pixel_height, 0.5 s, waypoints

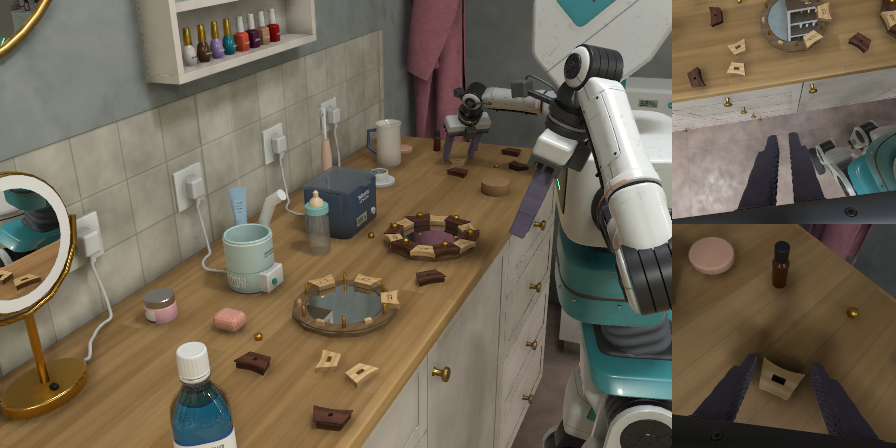R 349 692 2125, -9 85 52, 98 -1 17, 68. L 265 446 1006, -29 94 16, 48 0 88, 14. Base. Camera 715, -2 39 92, 100 5 0

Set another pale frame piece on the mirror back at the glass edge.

R457156018500500500492 L520225270 B500500500
